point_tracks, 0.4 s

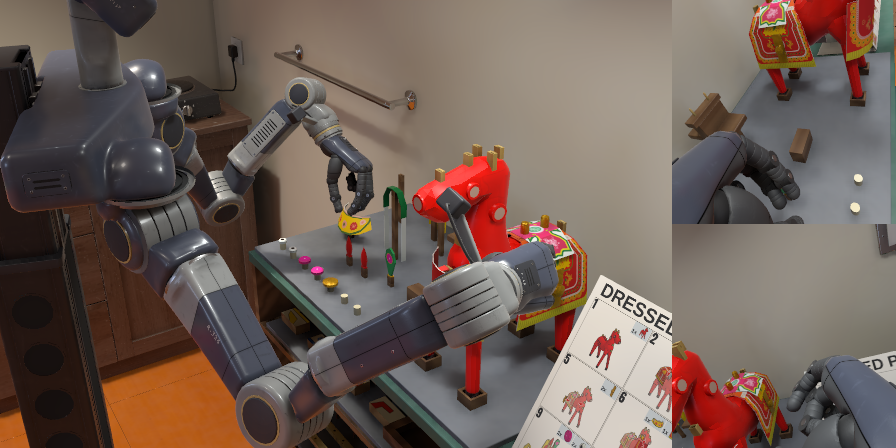R 203 54 1003, -14 9 99, 95 -26 15, 20, tips 17 23 106, 17 72 107, 6 44 74, -10 40 66, -21 39 60. L 20 -33 1560, -10 98 16, -93 -15 34, 12, tips 15 -33 124, 24 -61 125, 6 -60 125, -10 -40 66, -22 -39 59. Base. Camera 832, -4 -90 -44
0: (533.6, 261.8, 0.885)
1: (482.6, 270.1, 1.000)
2: (511.7, 261.6, 1.006)
3: (0.017, 0.023, 0.106)
4: (0.017, 0.072, 0.107)
5: (0.006, 0.044, 0.074)
6: (-0.010, 0.040, 0.066)
7: (-0.021, 0.039, 0.060)
10: (351.5, 144.5, 1.541)
11: (337.3, 204.9, 1.565)
12: (352.9, 207.3, 1.554)
13: (0.015, -0.033, 0.124)
14: (0.024, -0.061, 0.125)
15: (0.006, -0.060, 0.125)
16: (-0.010, -0.040, 0.066)
17: (-0.022, -0.039, 0.059)
base: (0.000, 0.000, 0.000)

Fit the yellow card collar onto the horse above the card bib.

0: (533.6, 261.8, 0.885)
1: (482.4, 270.2, 1.000)
2: (511.8, 261.7, 1.006)
4: (0.017, 0.072, 0.108)
5: (0.006, 0.044, 0.073)
10: (352.1, 137.8, 1.644)
11: (333.4, 193.7, 1.638)
12: (348.6, 196.3, 1.632)
17: (-0.021, -0.039, 0.060)
